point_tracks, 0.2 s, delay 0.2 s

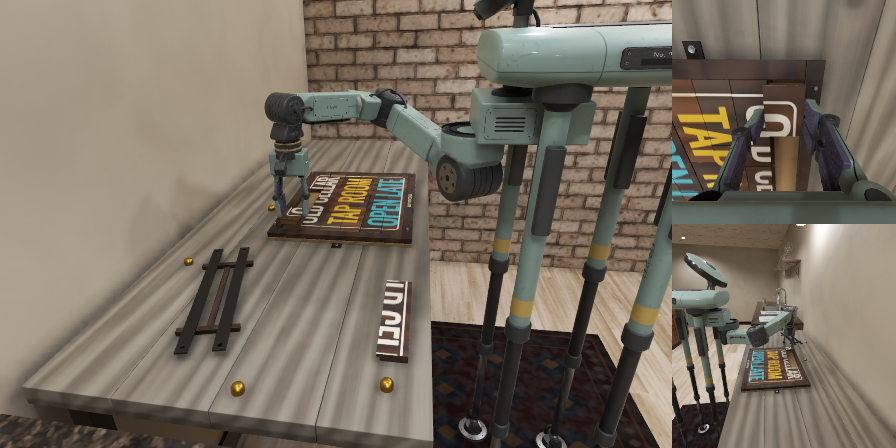R -107 -40 1080, 4 90 43, -98 -5 18, 48. Base. Camera 479, -4 -90 -42
0: (288.4, 160.9, 1.029)
1: (305.5, 207.5, 1.074)
2: (279.4, 206.4, 1.086)
base: (0.000, 0.000, 0.000)

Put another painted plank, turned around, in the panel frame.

0: (288.4, 162.0, 1.030)
1: (303.6, 208.5, 1.076)
2: (281.4, 207.6, 1.087)
